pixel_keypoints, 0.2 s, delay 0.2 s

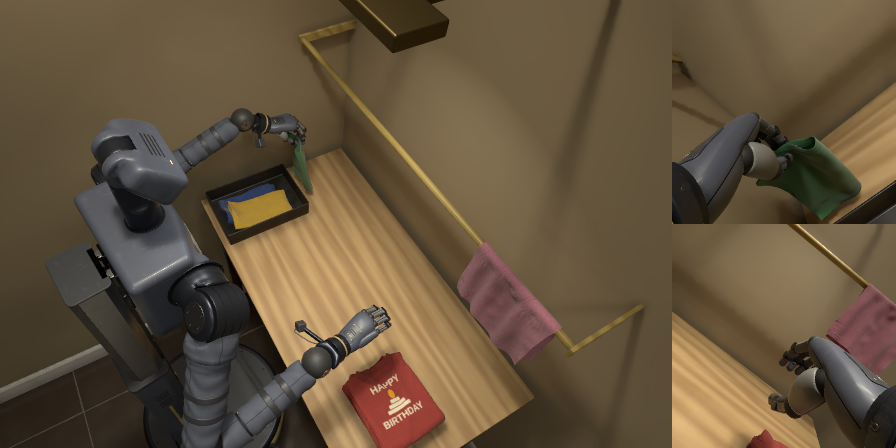R 96 264 1333, 45 13 88, 61 -77 -20, 46, tips 15 17 124, 21 77 125, 4 77 125, -13 77 121, -28 79 109. L -128 -280 1694, 35 43 83, -87 48 11, 0, tips 16 -42 123, 21 -57 126, 4 -57 125, -12 -52 122, -28 -54 109. Base. Camera 2248, 4 -59 -81

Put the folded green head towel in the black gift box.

R516648500526660501543629499t500500500i500500500m500500500r500500500l500500500 L442348498456381498459378498t501487495i500510496m500503498r500500500 B500500500
